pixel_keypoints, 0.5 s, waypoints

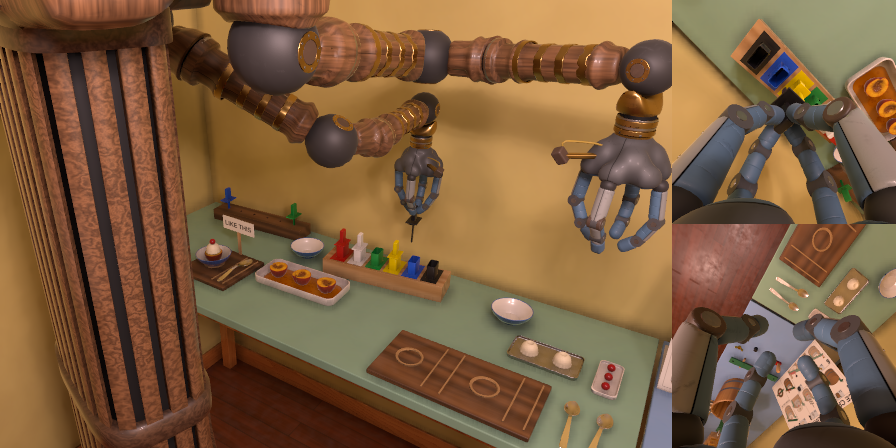R 467 21 959, -1 90 43, 72 -30 63, 55, tips 0 -37 179, 27 0 179, 0 37 179, -27 0 179. L 223 -48 1577, -2 90 43, -43 38 -82, 17, tips 0 17 178, 12 0 179, 0 -19 179, -12 0 178. Base. Camera 898, 1 -90 -43

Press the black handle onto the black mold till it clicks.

R785418501760526502777507499i499500500m500500500r500500500 L603440498598501502600497494t500468477i454500458m500546462r545500459 B500500500
